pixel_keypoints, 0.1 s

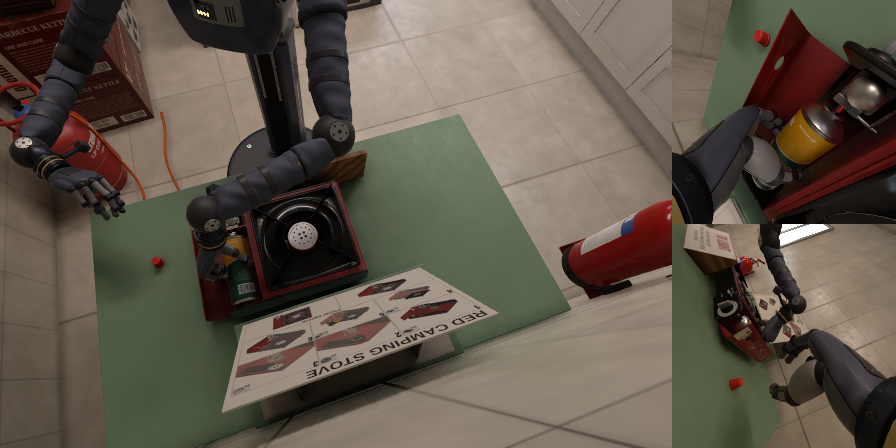R -533 -28 834, 42 85 33, 82 -19 -53, 42, tips 15 18 124, 23 75 125, 6 75 126, -10 41 66, -21 39 60. L -249 112 869, 50 52 70, 86 -41 -31, 59, tips 16 -5 125, 24 -80 126, 7 -79 125, -10 -43 56, -22 -42 51. Base. Camera 902, 1 -38 -92

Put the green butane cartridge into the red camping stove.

R243413500269485502283476498t499500500i500500501m500500500r500500500l500500500 L364532505410558507391573501t503454490i498519497m498527490r500500500l501501501 B500500500
